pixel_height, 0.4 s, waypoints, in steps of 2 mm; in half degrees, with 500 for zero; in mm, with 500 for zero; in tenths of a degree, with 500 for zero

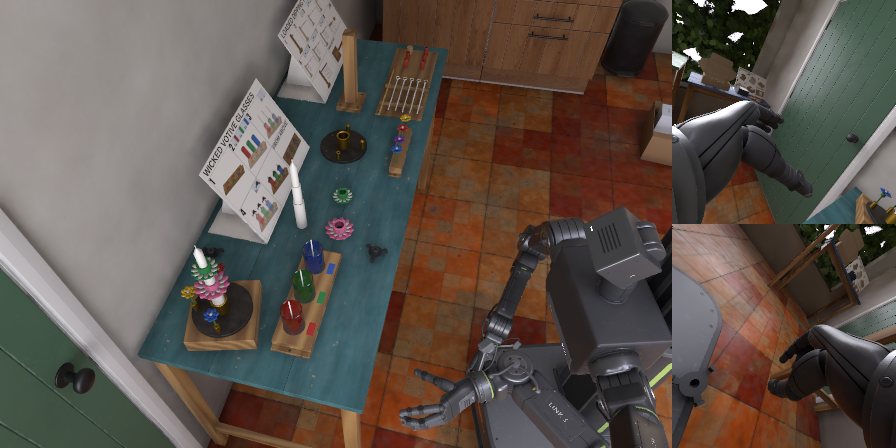R 370 1661 663, -23 97 -10, -36 -18 -91, 16, tips 13 20 104, 13 60 106, 5 37 62, -8 34 56, -18 33 50. L 98 1016 380, -92 26 30, 36 21 91, 81, tips 13 10 103, 18 -89 104, 3 -89 105, -11 -90 102, -24 -88 86. Base. Camera 2066, -4 78 62, 100 5 0

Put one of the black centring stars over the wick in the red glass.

R500391154526462543500t500500500i500500500m500500500l500500499 L411392525500500500500 B500500500
